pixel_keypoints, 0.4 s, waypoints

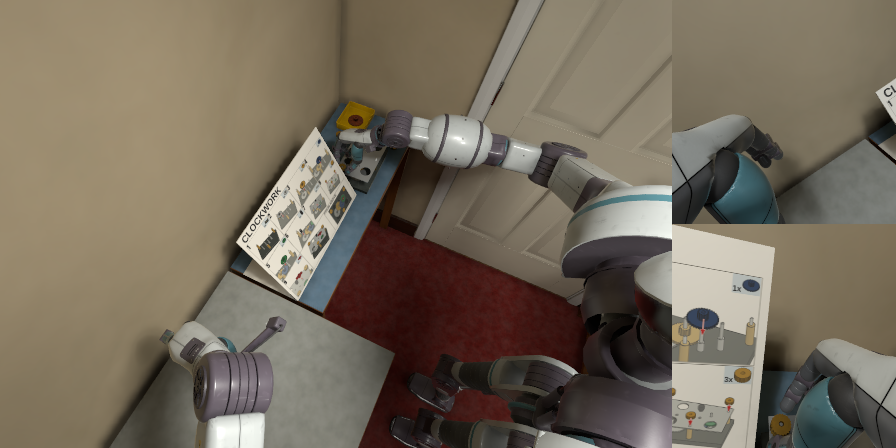R 23 -200 1256, -27 63 73, -66 -68 33, 17, tips 21 31 153, 23 84 155, 9 53 87. L -229 248 712, -2 48 88, 88 42 -21, 119, tips 21 14 152, 30 -130 154, 6 -130 154. Base. Camera 1897, 2 -48 -88

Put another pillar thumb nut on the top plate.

R524331439516382446509375443t500502500i500499500m499501505 L360675500t500500500i500500500m500500500 B500500500
